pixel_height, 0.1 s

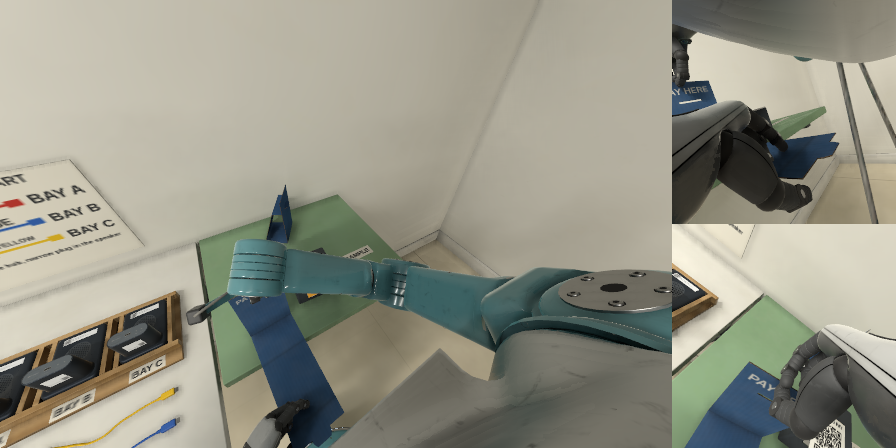R -178 432 251, -9 100 -5, -46 0 89, 0, tips 17 39 107, 21 44 97, 6 45 63. L -70 597 57, 59 71 39, -16 58 -80, 32, tips 15 -15 125, 15 -79 125, 6 -44 74. Base. Camera 592, 0 68 73, 100 0 0

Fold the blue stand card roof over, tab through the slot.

R253294150500500499501t503515490i500499506m500499501 L298422013503500493493t500495500i500505500m500500500 B500500500
